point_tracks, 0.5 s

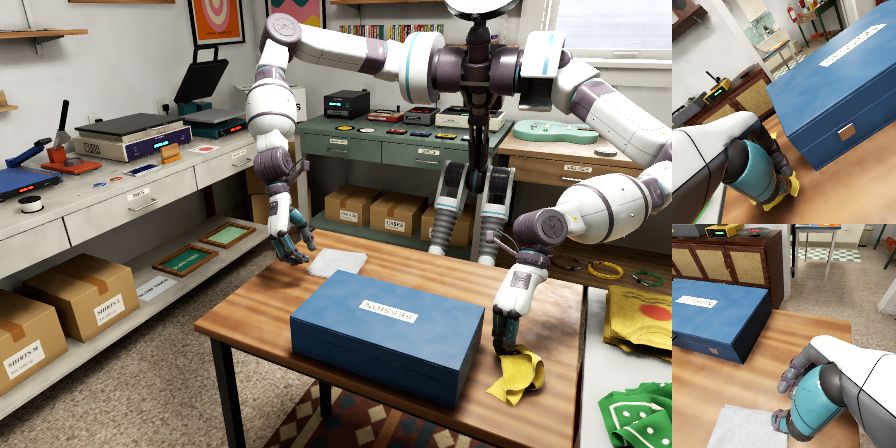R -81 74 1226, 56 74 37, -43 64 -64, 26, tips 21 35 153, 30 81 155, 6 81 154. L 352 249 955, -1 94 35, 50 -30 81, 0, tips 19 -51 153, 28 -67 155, 6 -66 152. Base. Camera 1456, -2 -91 -42
0: (278.0, 217.1, 1.181)
1: (309.0, 244.7, 1.240)
2: (301.0, 256.3, 1.211)
3: (0.021, 0.035, 0.153)
4: (0.030, 0.081, 0.155)
5: (0.006, 0.081, 0.154)
10: (510.8, 291.2, 0.913)
11: (503.5, 339.5, 0.963)
12: (501.6, 344.3, 0.947)
13: (0.019, -0.051, 0.153)
14: (0.028, -0.067, 0.155)
15: (0.006, -0.066, 0.152)
base: (0.000, 0.000, 0.000)

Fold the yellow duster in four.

0: (278.0, 217.3, 1.181)
1: (309.0, 244.9, 1.240)
2: (301.0, 256.5, 1.211)
4: (0.030, 0.082, 0.154)
5: (0.006, 0.082, 0.154)
10: (516.5, 278.5, 0.898)
11: (508.4, 328.1, 0.948)
12: (506.4, 332.8, 0.932)
13: (0.024, -0.076, 0.142)
14: (0.029, -0.047, 0.147)
15: (0.007, -0.061, 0.150)
